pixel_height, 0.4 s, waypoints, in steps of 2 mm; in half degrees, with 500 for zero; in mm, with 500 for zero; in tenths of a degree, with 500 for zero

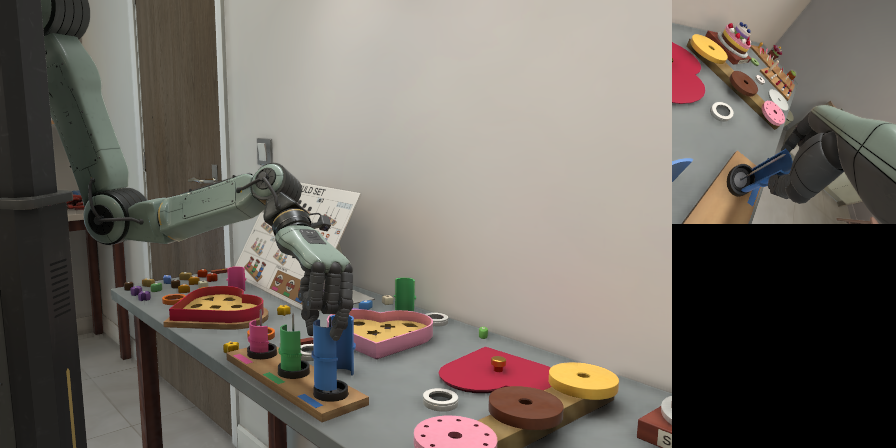R -21 331 941, -3 97 -24, 61 -17 -78, 23, tips 19 27 148, 20 85 150, 8 52 81, -13 50 72. Base. Camera 1262, 0 17 98, 100 1 0

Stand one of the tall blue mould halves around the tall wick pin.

R326326464501504499485t500506499i500495499m500500501r500500500 B500500500
